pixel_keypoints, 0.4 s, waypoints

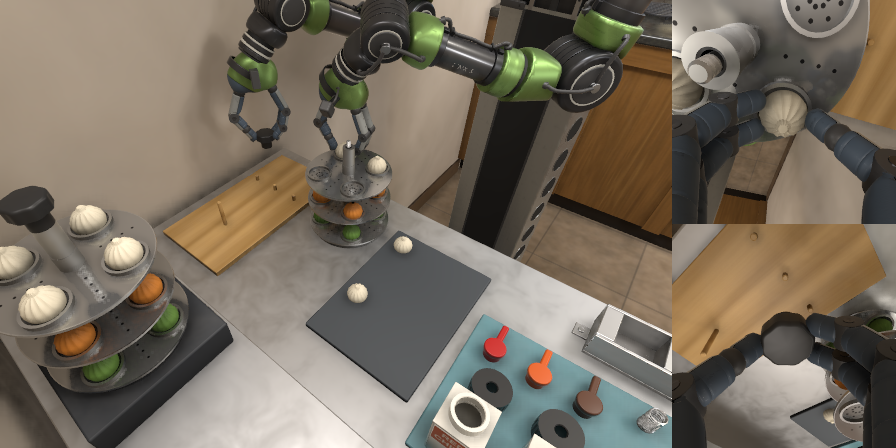R -146 -185 785, 6 78 62, 95 -23 19, 27, tips 0 -22 144, 12 23 146, -12 23 146. L 16 -153 759, 3 71 70, -89 -31 35, 28, tips 0 24 145, 12 -21 147, -12 -21 147. Base. Camera 575, -3 -72 -70

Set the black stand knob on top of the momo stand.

R416271500420364502435360498t500518493i500482494m500484495 L506242423491337437523348427t500508500i500490500m500490500 B500500500
